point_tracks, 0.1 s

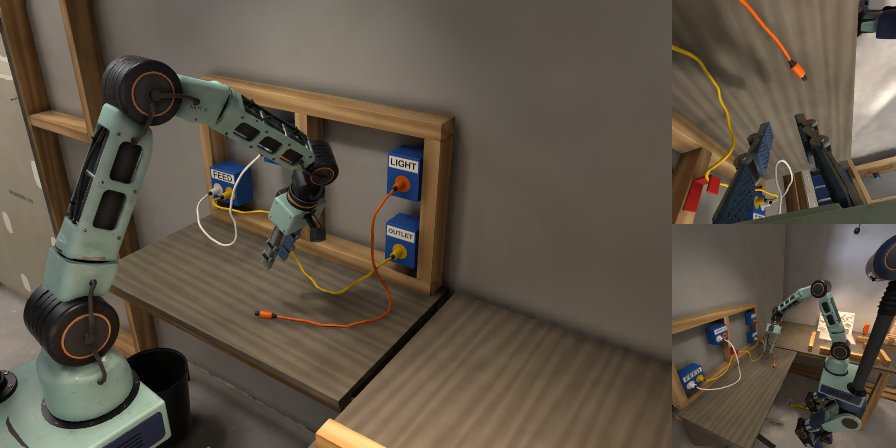R -129 68 1264, -34 64 68, -66 35 -66, 36. Camera 776, -1 -89 -45
0: (291.7, 218.4, 1.182)
1: (284.8, 249.3, 1.282)
2: (266.3, 259.2, 1.245)

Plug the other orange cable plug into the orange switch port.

0: (296.9, 233.4, 1.178)
1: (285.1, 264.3, 1.274)
2: (269.6, 276.1, 1.232)
